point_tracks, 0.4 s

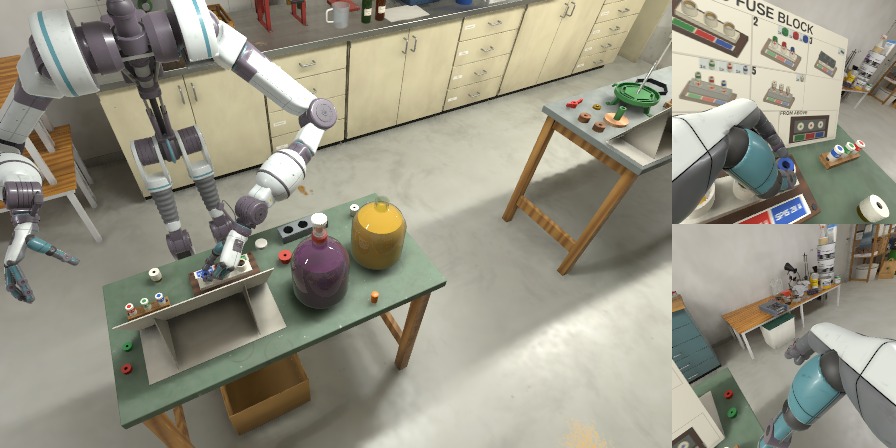R -808 154 1165, 56 75 35, -47 64 -61, 119, tips 21 -14 152, 30 130 154, 6 130 155. L -424 160 1355, -73 58 35, -29 -73 62, 10, tips 22 -37 153, 23 -79 155, 9 -54 83. Base. Camera 1185, 1 -68 -74
0: (14.7, 246.7, 1.123)
1: (71.3, 260.3, 1.207)
2: (27.7, 295.7, 1.123)
3: (0.021, -0.014, 0.152)
4: (0.030, 0.130, 0.154)
5: (0.006, 0.130, 0.155)
10: (230.1, 251.3, 1.313)
11: (206.2, 267.9, 1.364)
12: (207.1, 275.2, 1.346)
13: (0.022, -0.037, 0.153)
14: (0.023, -0.079, 0.155)
15: (0.009, -0.054, 0.083)
base: (0.000, 0.000, 0.000)

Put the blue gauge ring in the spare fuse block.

0: (14.7, 246.7, 1.122)
1: (71.3, 260.3, 1.207)
2: (27.7, 295.8, 1.123)
10: (230.0, 251.5, 1.313)
11: (206.2, 267.9, 1.365)
12: (207.1, 275.5, 1.346)
13: (0.022, -0.036, 0.153)
14: (0.024, -0.080, 0.155)
15: (0.009, -0.054, 0.082)
